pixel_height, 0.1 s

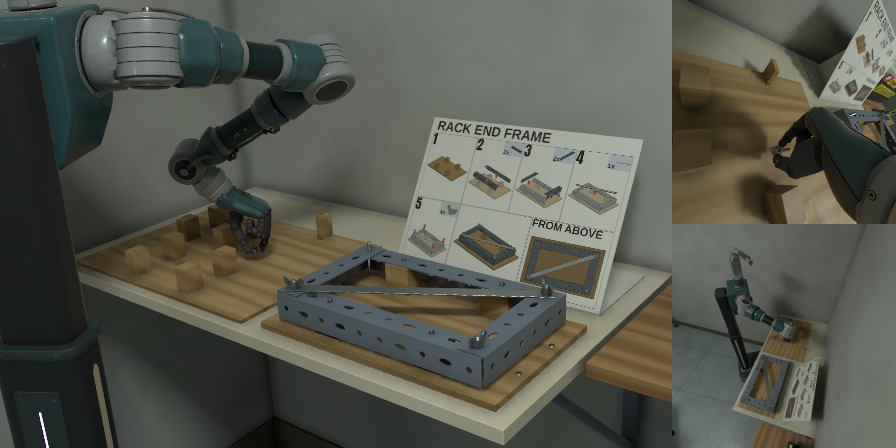R -209 602 1562, 0 100 0, 98 0 18, 4, tips 15 33 124, 16 60 126, 7 44 65, -10 41 58, -21 41 53. Base. Camera 633, -3 34 94, 100 7 0

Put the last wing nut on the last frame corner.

R252226073500500500496t500508498i501492498m500500500r500500500l500500500 B500500500
